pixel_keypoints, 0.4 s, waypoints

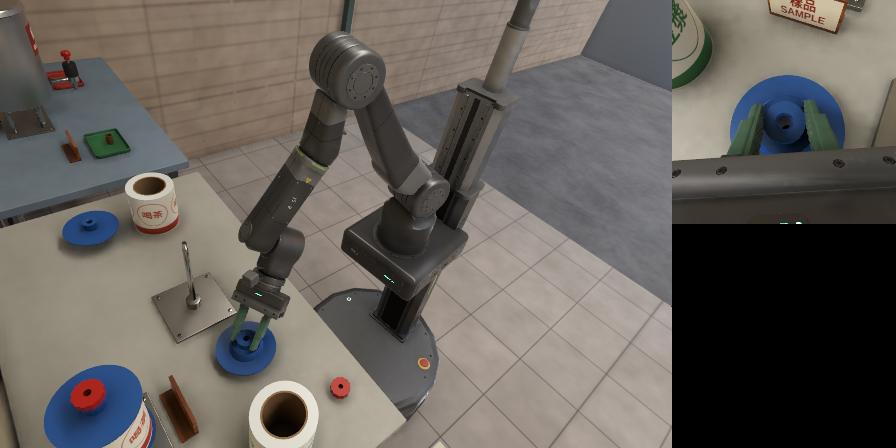R -196 249 873, -37 93 1, -91 -37 21, 39. Base. Camera 855, 14 -73 -67

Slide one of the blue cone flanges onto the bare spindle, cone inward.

R428573469416660470397645468 B500500500
